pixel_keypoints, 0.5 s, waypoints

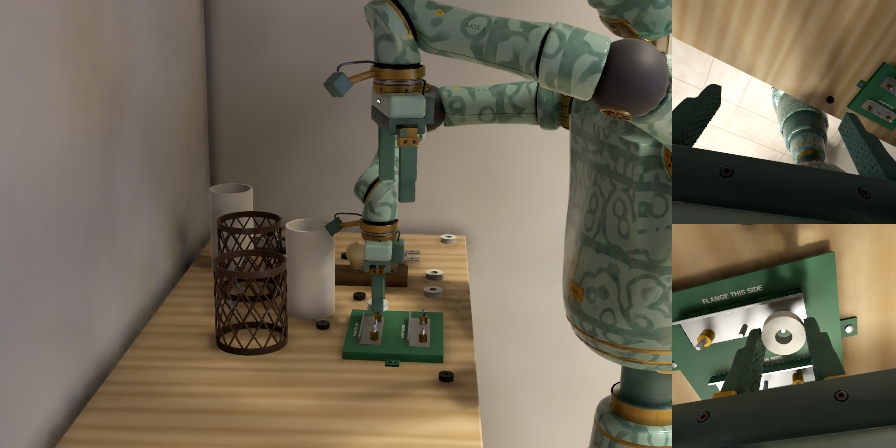R 76 138 1819, 0 96 28, 10 -28 95, 37. L 79 -56 1322, 0 96 28, -16 -27 95, 110. Base. Camera 1593, 0 -96 -28

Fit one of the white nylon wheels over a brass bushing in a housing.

R542530502540631504542616500 L560299500 B500500500
